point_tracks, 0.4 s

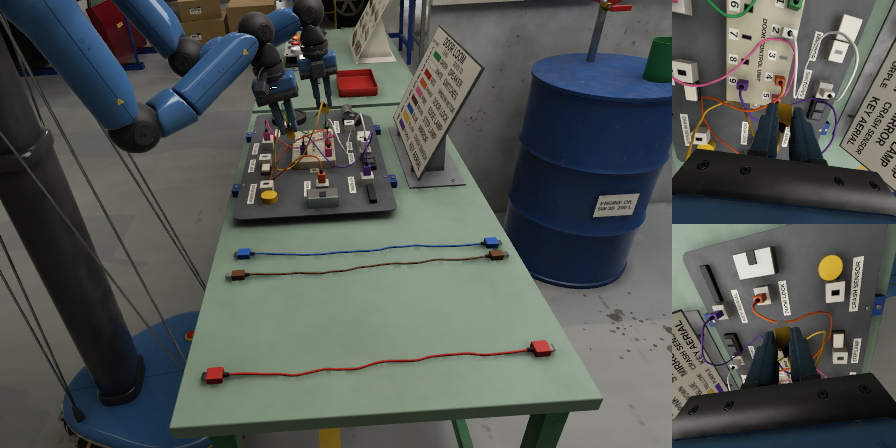R -112 -229 1126, 24 78 58, -97 24 9, 18. L -32 -322 1254, 15 80 58, 99 -16 -3, 18. Base. Camera 634, -4 -82 -56
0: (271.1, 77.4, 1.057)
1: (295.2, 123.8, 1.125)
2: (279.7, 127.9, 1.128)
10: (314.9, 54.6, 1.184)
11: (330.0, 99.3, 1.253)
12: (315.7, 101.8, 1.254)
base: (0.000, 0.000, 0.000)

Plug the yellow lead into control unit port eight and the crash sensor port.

0: (272.3, 77.9, 1.057)
1: (292.6, 125.2, 1.126)
2: (284.4, 127.4, 1.127)
10: (316.0, 55.1, 1.184)
11: (327.5, 100.4, 1.253)
12: (320.0, 101.6, 1.254)
base: (-0.063, 0.027, -0.014)
